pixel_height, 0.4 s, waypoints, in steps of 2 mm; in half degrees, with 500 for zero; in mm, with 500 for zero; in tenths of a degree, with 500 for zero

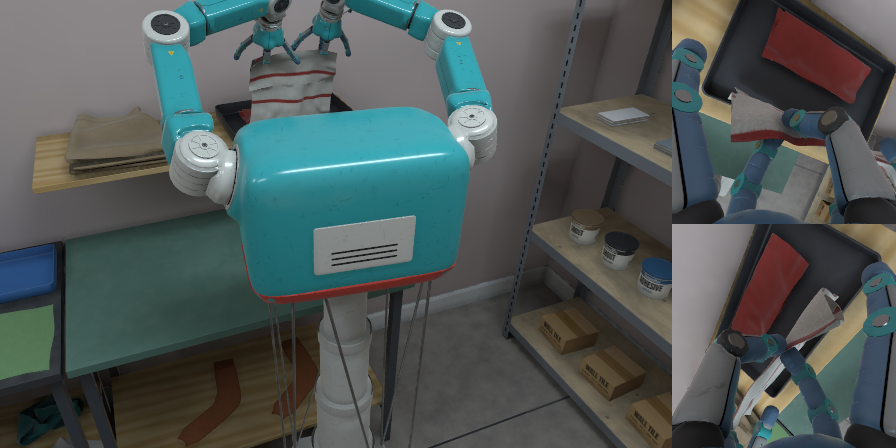R -38 458 1556, -20 85 49, 6 51 -86, 0, tips 0 -7 120, 75 0 122, 0 5 119, -76 0 122. L -185 463 1494, -19 85 49, -5 -51 86, 0, tips 0 7 121, 75 0 122, 0 -5 120, -85 0 118. Base. Camera 1858, 0 55 83, 100 0 0

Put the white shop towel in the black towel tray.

R310083637521500508500t500509494i501500499m500486490r500500500 L258090637521499507500t500488492i500500500m500516489r500500500 B500500500
